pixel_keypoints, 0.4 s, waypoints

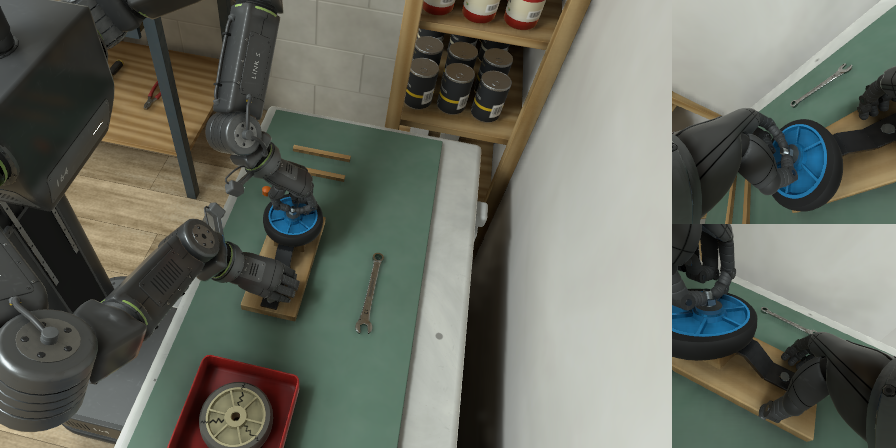R -116 94 979, 4 28 96, 97 21 -10, 65, tips 13 1 105, 18 78 105, 4 78 105, -10 79 102, -23 80 90. L -77 -23 1004, -6 60 80, -100 -5 -4, 3, tips 14 -27 90, 17 -49 91, 5 -37 60, -8 -34 54, -18 -33 49. Base. Camera 886, 5 -61 -79

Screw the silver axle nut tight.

R424558505411570504458587505t500499500i500501500m500500500r496500502l500500500 L458415500456476505460486496t502486493i501515492m500500495r500500497l501500497 B500500500
